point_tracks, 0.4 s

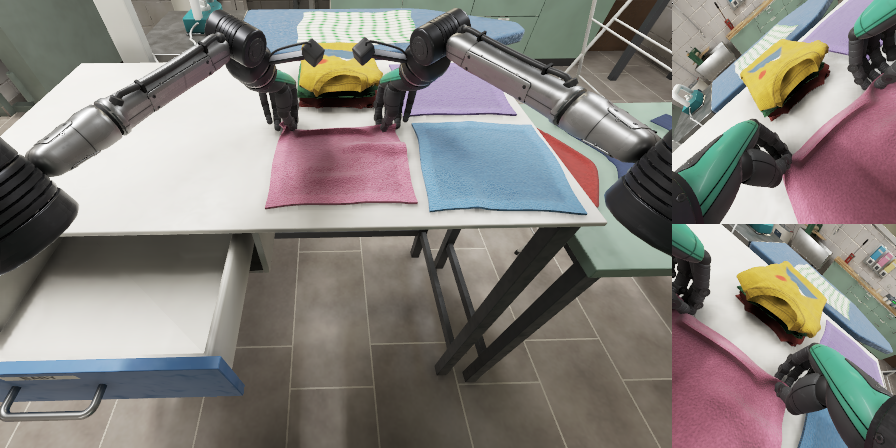R 100 -198 650, -7 68 73, -14 -73 67, 0, tips 18 45 121, 25 60 125, 4 59 125, -13 54 122, -28 56 110. L -93 -194 645, 7 68 73, -14 73 -67, 0, tips 19 -51 119, 20 -58 126, 4 -56 124, -13 -52 122, -27 -54 110. Base. Head 0 42. Camera 1283, 0 -65 -76
0: (396.6, 63.2, 0.562)
1: (385.6, 127.7, 0.643)
2: (383.2, 122.6, 0.656)
3: (0.018, 0.045, 0.121)
4: (0.025, 0.060, 0.125)
5: (0.004, 0.059, 0.125)
6: (-0.013, 0.054, 0.122)
7: (-0.028, 0.056, 0.110)
10: (277.0, 64.6, 0.558)
11: (287.8, 129.3, 0.638)
12: (290.1, 124.1, 0.652)
13: (0.019, -0.051, 0.119)
14: (0.020, -0.058, 0.126)
15: (0.004, -0.056, 0.124)
16: (-0.013, -0.052, 0.122)
17: (-0.027, -0.054, 0.110)
base: (0.000, 0.000, 0.000)
head: (-0.002, 0.734)

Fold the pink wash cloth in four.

0: (396.3, 63.9, 0.563)
1: (385.5, 128.2, 0.644)
2: (383.1, 123.1, 0.657)
3: (0.020, 0.072, 0.106)
4: (0.020, 0.039, 0.116)
5: (0.004, 0.048, 0.120)
6: (-0.013, 0.053, 0.122)
7: (-0.027, 0.055, 0.110)
10: (276.2, 65.1, 0.559)
11: (287.0, 129.7, 0.640)
12: (289.3, 124.5, 0.653)
13: (0.020, -0.073, 0.106)
14: (0.020, -0.035, 0.116)
15: (0.004, -0.046, 0.120)
17: (-0.027, -0.052, 0.110)
